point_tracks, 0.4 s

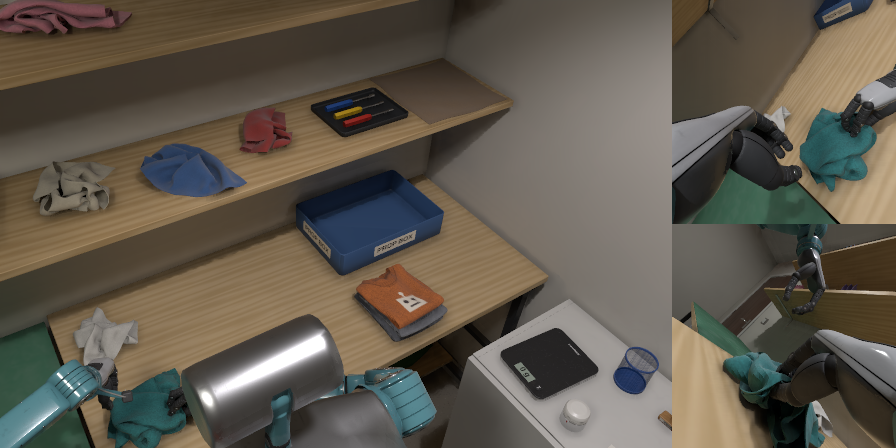R -378 436 1417, -78 49 40, -63 -58 -51, 2, tips 14 34 125, 21 51 126, 2 51 127. L -474 362 1271, -4 76 65, 17 65 -74, 23, tips 15 -28 124, 21 -66 125, 4 -66 125. Base. Camera 1311, 4 -76 -65
0: (209.0, 390.3, 1.369)
1: (177.0, 411.7, 1.422)
2: (169.8, 407.7, 1.411)
3: (0.014, 0.034, 0.125)
4: (0.021, 0.051, 0.126)
5: (0.002, 0.051, 0.127)
10: (96.8, 360.7, 1.193)
11: (107.8, 404.5, 1.255)
12: (110.0, 386.9, 1.287)
13: (0.015, -0.028, 0.124)
14: (0.021, -0.066, 0.125)
15: (0.004, -0.066, 0.125)
base: (0.000, 0.000, 0.000)

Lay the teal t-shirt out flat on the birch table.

0: (211.6, 380.4, 1.352)
1: (178.8, 402.2, 1.405)
2: (172.2, 398.5, 1.395)
3: (0.020, 0.074, 0.107)
4: (0.018, 0.029, 0.114)
5: (0.006, 0.035, 0.118)
10: (96.9, 360.7, 1.193)
11: (107.8, 404.6, 1.255)
12: (110.0, 386.8, 1.287)
13: (0.016, -0.028, 0.124)
